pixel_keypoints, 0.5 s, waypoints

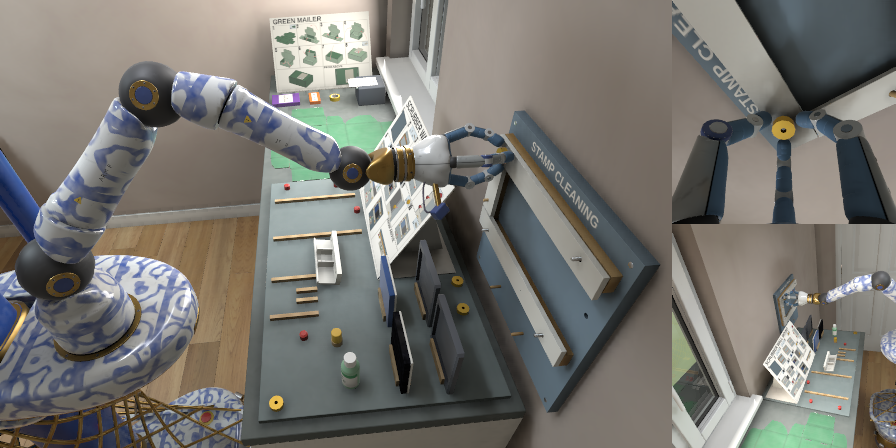R 274 -115 712, 100 -9 3, -5 -24 97, 33, tips 0 -25 147, 21 12 146, -21 12 147. Base. Camera 801, -4 -74 -67

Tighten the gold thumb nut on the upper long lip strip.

R590406499666399506654395493t500505500i496498500m504497500 B500500500
